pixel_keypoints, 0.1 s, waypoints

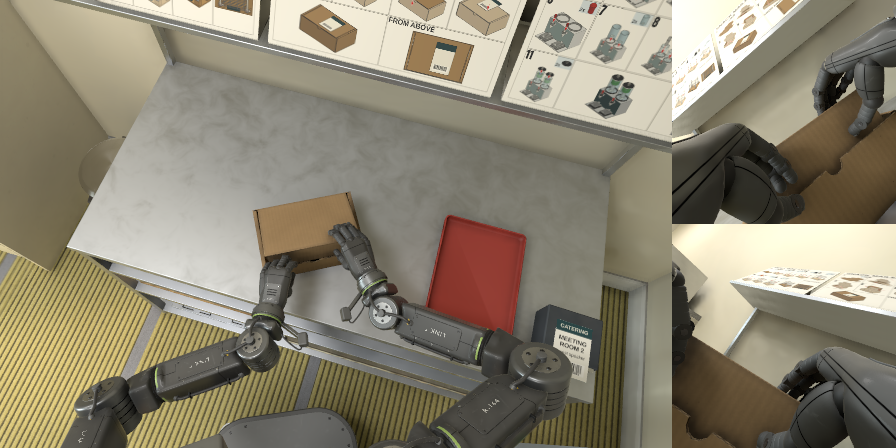R -1 41 1067, -46 -30 83, -18 -89 -42, 36, tips 13 16 104, 17 64 105, 4 65 106, -10 66 102, -23 73 92. L -96 101 1058, 20 -26 94, -5 96 28, 10, tips 13 -27 104, 18 -50 106, 4 -49 103, -11 -43 103, -23 -48 91. Base. Camera 1829, 2 -39 -92

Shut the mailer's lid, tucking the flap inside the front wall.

R525556500500539497496514503t500505500i500499500m500497500r500499500l500501500 L370551407397554418399537425t499497500i500501499m499497502r500492499l500494501 B500500500
